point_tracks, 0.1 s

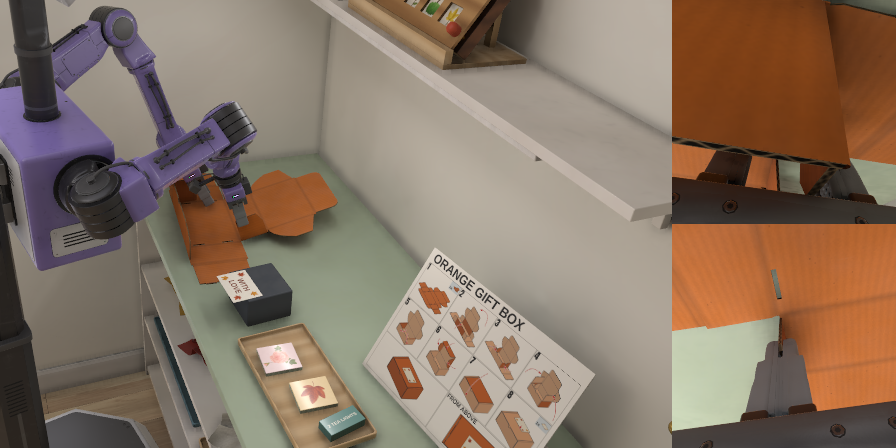R -247 -10 1883, 17 79 60, -33 -52 78, 2. L -373 -80 2063, 34 71 62, -34 -52 78, 48. Base. Camera 1874, 9 -84 -53
0: (229.1, 181.7, 1.811)
1: (241.7, 221.4, 1.874)
2: (239.8, 217.1, 1.891)
10: (185.6, 163.3, 1.988)
11: (202.7, 189.3, 2.089)
12: (207.5, 201.0, 2.036)
base: (0.000, 0.000, 0.000)

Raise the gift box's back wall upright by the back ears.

0: (215.4, 186.9, 1.808)
1: (233.4, 224.1, 1.875)
2: (231.5, 220.2, 1.891)
10: (185.2, 167.6, 1.995)
11: (202.3, 193.1, 2.097)
12: (207.4, 204.7, 2.044)
